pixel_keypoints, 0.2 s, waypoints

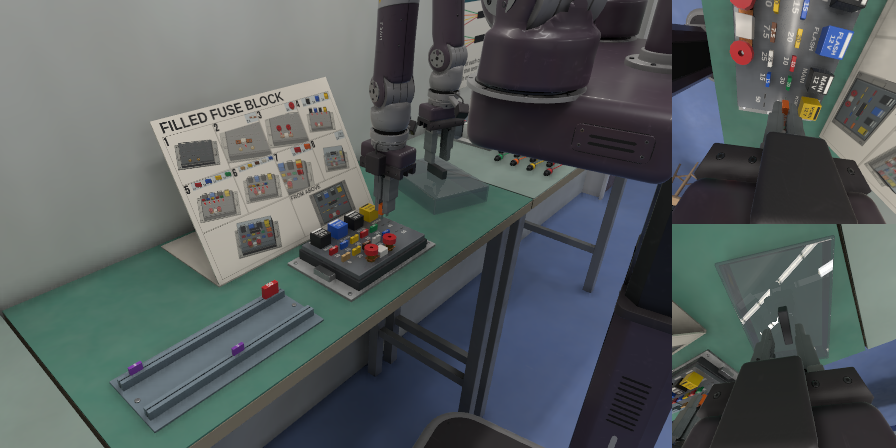R 234 -158 1223, -1 87 49, 89 -21 39, 32. L 95 -38 1023, -1 87 49, -73 -34 60, 8. Base. Camera 554, 1 -87 -49

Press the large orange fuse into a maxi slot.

R605321500590400500609394500 L553385510545468508553473513 B500500500
